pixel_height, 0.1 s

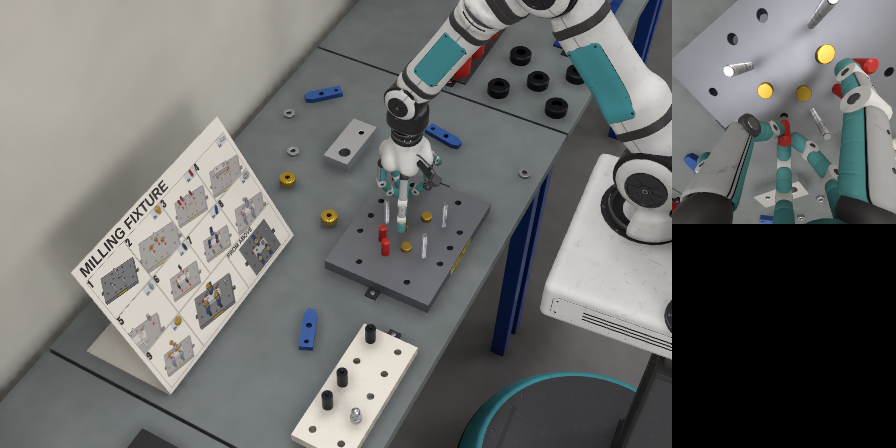R 102 1415 1294, 0 100 0, -91 0 41, 10, tips 0 -12 144, 89 -29 145, 8 11 145, -8 11 144, -100 -33 140. Base. Camera 1497, -2 76 65, 100 2 0

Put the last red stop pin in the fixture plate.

R403192078501499500490t500518487i501499500m490485489r510487490l500500500 B500500500
